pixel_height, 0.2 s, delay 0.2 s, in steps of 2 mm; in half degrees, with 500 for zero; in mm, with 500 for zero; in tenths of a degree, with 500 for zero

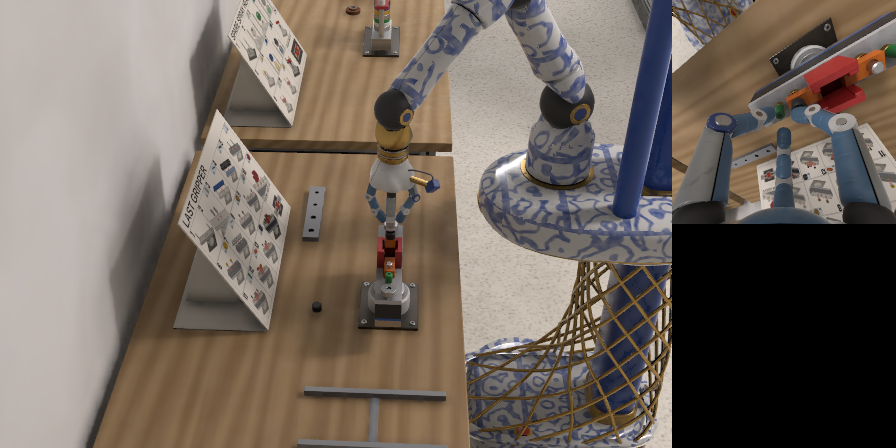R 91 1120 1513, -1 100 0, -90 -1 -43, 21, tips 0 -19 145, 16 9 144, -15 9 144. Base. Camera 2142, -1 60 80, 100 2 0

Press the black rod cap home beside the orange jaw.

R390224505500500500483t500509497i489494496m511494495 B500500500
